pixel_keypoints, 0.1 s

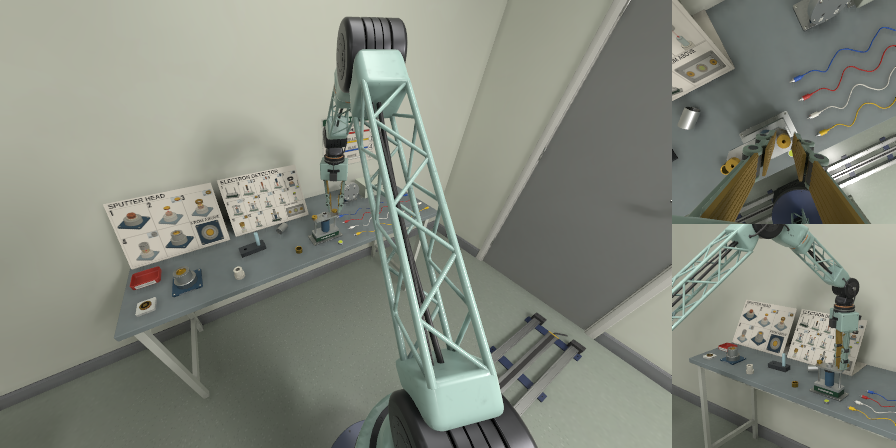R -7 -84 1117, 0 80 60, 100 5 -7, 32. Base. Camera 776, 0 -80 -61

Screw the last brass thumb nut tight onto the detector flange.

R498441499496473499500474500
